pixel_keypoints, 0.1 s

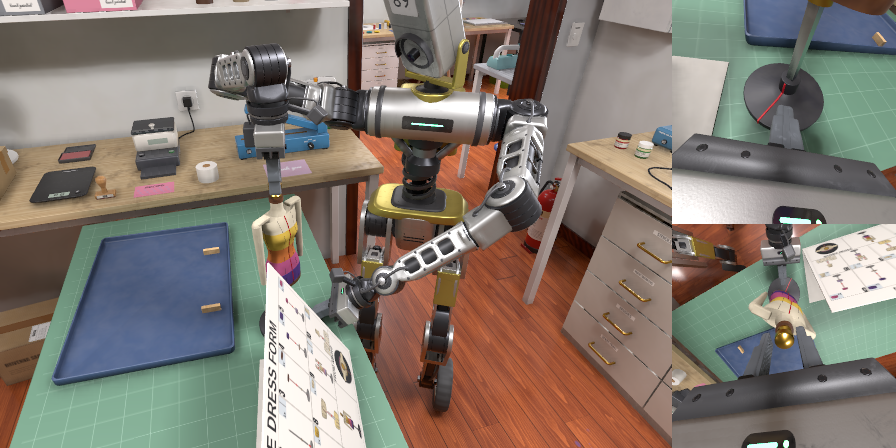R -112 -77 787, 0 83 56, 9 56 -83, 34. L -60 210 977, -82 44 36, 6 -56 83, 0. Base. Camera 751, 0 -83 -56

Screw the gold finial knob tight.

R432344500432429496445446504 L517608503473633503472643503 B500500500
